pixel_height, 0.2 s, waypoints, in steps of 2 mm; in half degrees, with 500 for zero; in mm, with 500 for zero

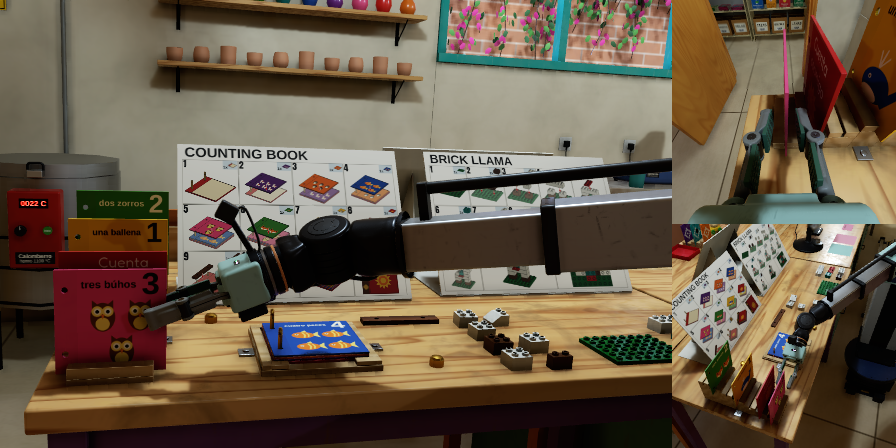R -207 258 772, -91 34 -22, -24 0 97, 26. Camera 1202, 1 17 98, 100 -5 0

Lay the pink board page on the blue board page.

R159311472500500500474
